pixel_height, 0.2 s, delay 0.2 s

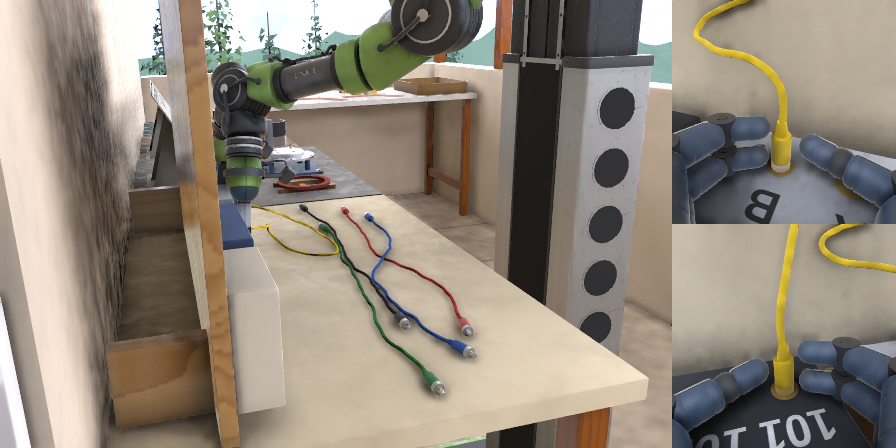R -215 332 1177, -2 97 -24, 33 -22 -92, 20, tips 0 -20 129, 12 18 131, -12 18 130. L -175 333 1035, -16 94 29, 19 32 -93, 20, tips 0 19 130, 12 -18 131, -12 -18 130. Base. Camera 395, -1 30 95, 100 3 0

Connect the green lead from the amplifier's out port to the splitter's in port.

R233203075500500500499t500500500i500500500m500501500 L245225075500500500499t500500499i500500500m500501500 B500500500
